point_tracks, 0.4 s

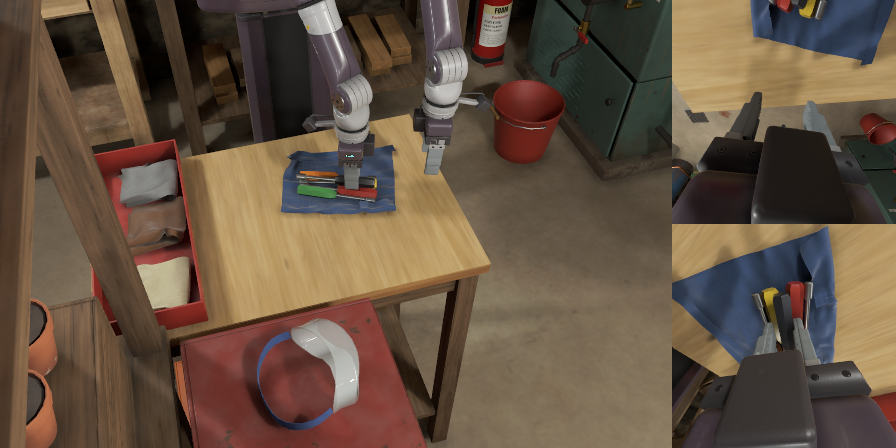R 35 -100 1499, 3 67 74, -10 74 -66, 28. L 196 -138 1447, -4 69 72, 2 -72 69, 60. Base. Camera 1874, -3 -68 -74
0: (350.9, 134.1, 1.409)
1: (352.4, 168.9, 1.514)
2: (350.5, 184.4, 1.483)
10: (437.7, 110.1, 1.361)
11: (427.9, 144.3, 1.475)
12: (431.0, 169.6, 1.420)
base: (0.000, 0.000, 0.000)

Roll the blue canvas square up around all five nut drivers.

0: (350.6, 129.5, 1.401)
1: (352.1, 164.9, 1.506)
2: (350.2, 180.4, 1.474)
10: (437.8, 110.1, 1.361)
11: (428.0, 144.3, 1.475)
12: (431.1, 169.6, 1.420)
